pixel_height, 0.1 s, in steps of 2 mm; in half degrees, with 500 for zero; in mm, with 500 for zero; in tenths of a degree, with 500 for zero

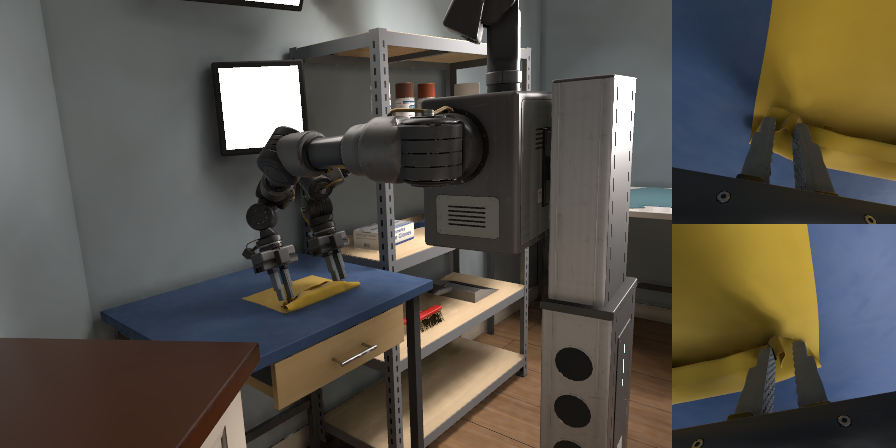R -18 419 1373, 24 94 -24, 71 0 71, 18. L -156 419 1237, 24 94 -25, 71 0 70, 18. Base. Camera 1234, -1 19 98, 100 6 0

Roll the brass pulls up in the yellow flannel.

R337269416 L283287416
